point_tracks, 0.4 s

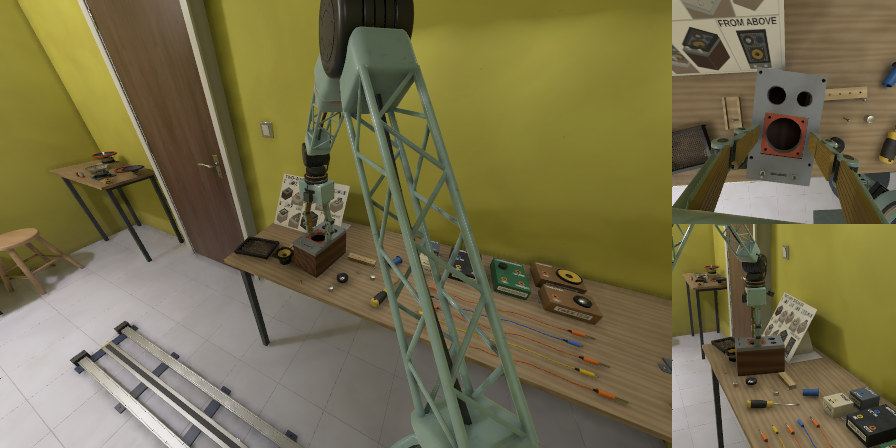R -76 35 984, 0 85 53, 79 33 -51, 96. Base. Head -24 32. Camera 722, 0 -84 -54
0: (316.6, 206.8, 0.920)
1: (308.0, 226.6, 1.014)
2: (327.9, 235.7, 0.954)
base: (0.000, 0.000, 0.000)
head: (-0.412, 0.567)

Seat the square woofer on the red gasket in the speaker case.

0: (312.1, 201.1, 0.905)
1: (302.1, 222.3, 0.993)
2: (325.3, 229.5, 0.947)
